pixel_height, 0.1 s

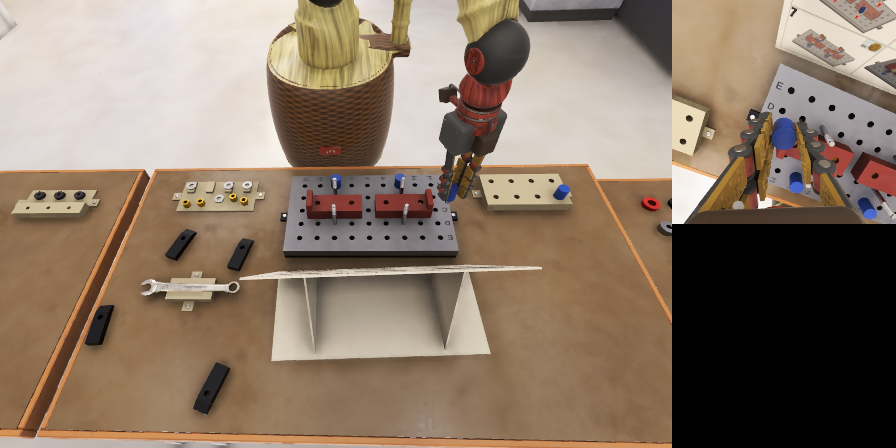R 212 543 477, 1 100 0, -91 1 -41, 24. Base. Camera 709, -3 81 59, 100 4 0

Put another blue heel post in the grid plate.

R425197160500513501495
